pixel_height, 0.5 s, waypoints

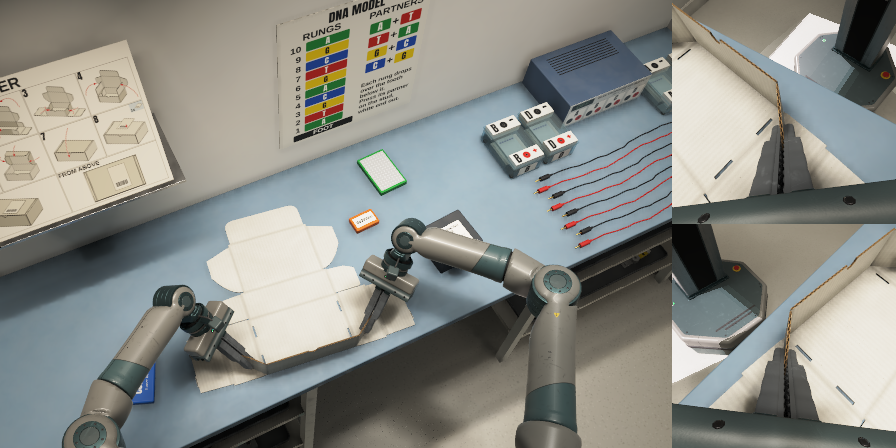R 153 1647 729, -32 79 -51, -86 -2 51, 2. L -128 1647 631, 57 80 -20, -36 2 -93, 2. Base. Camera 1685, 4 85 52, 100 -5 0

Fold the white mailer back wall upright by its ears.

R376306086503513493524 L231350086500487507524 B500500500
